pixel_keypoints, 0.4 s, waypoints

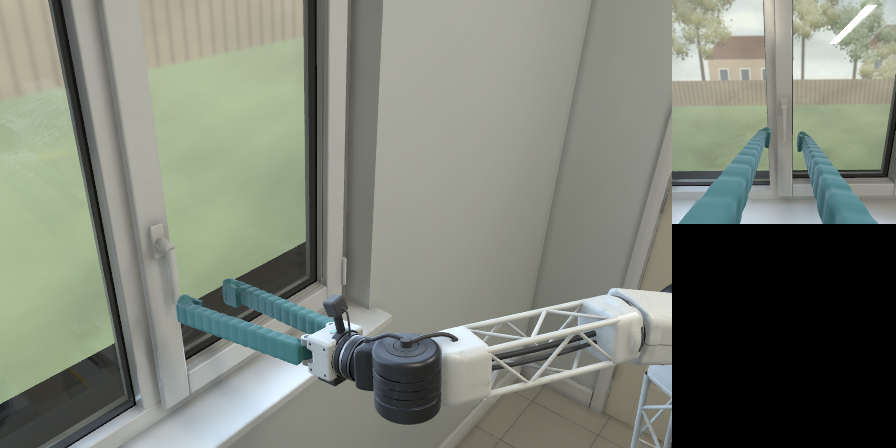R -214 135 1077, -75 -16 64, 66 -23 71, 69. Camera 2035, 1 -88 -47

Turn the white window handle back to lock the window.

R423642498356627499398603499
